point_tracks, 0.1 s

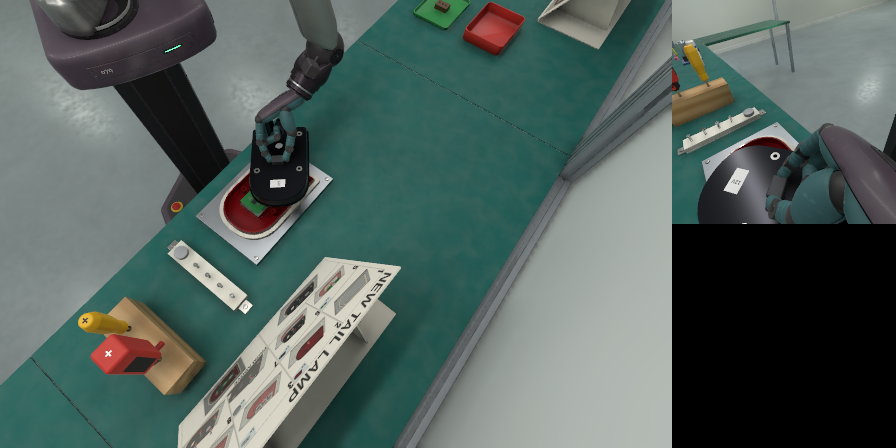R -127 -148 768, 4 92 38, -100 5 -2, 10, tips 16 29 124, 15 64 125, 6 45 63, -10 43 56, -22 42 51. Base. Camera 753, 0 -39 -92
0: (270.5, 95.9, 0.723)
1: (283.3, 154.4, 0.768)
2: (269.4, 155.0, 0.768)
3: (0.016, 0.029, 0.124)
4: (0.015, 0.064, 0.125)
5: (0.006, 0.045, 0.063)
6: (-0.010, 0.043, 0.056)
7: (-0.022, 0.042, 0.051)
base: (0.000, 0.000, 0.000)

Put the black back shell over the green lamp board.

0: (272.9, 104.0, 0.713)
1: (273.6, 163.2, 0.758)
2: (264.5, 161.6, 0.760)
3: (0.017, 0.051, 0.117)
4: (0.019, 0.042, 0.118)
6: (-0.011, 0.043, 0.056)
7: (-0.021, 0.042, 0.051)
